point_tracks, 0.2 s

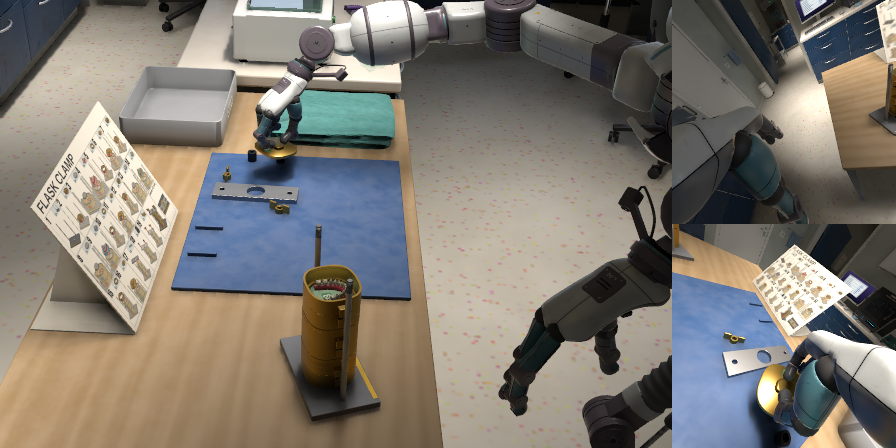R -140 -185 1993, -8 85 52, -78 27 -56, 6, tips 24 40 134, 27 77 136, 8 56 79. L 273 185 1021, -5 84 54, 91 -18 36, 119, tips 22 14 152, 30 -130 154, 6 -130 154. Base. Camera 1019, 4 -84 -54
0: (278.1, 97.2, 1.930)
1: (280.3, 143.1, 2.001)
2: (271.1, 145.6, 1.986)
3: (0.024, 0.040, 0.134)
4: (0.027, 0.077, 0.136)
5: (0.008, 0.056, 0.079)
10: (582.1, 297.5, 0.956)
11: (607.4, 362.1, 1.046)
12: (513.4, 390.8, 0.996)
13: (0.022, 0.014, 0.152)
14: (0.030, -0.130, 0.154)
15: (0.006, -0.130, 0.154)
base: (0.000, 0.000, 0.000)

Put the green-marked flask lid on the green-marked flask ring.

0: (283.9, 96.4, 1.929)
1: (285.0, 142.6, 1.998)
2: (279.0, 145.1, 1.984)
3: (0.026, 0.056, 0.126)
4: (0.029, 0.062, 0.127)
10: (582.6, 297.6, 0.955)
11: (607.8, 362.2, 1.046)
12: (513.8, 390.9, 0.995)
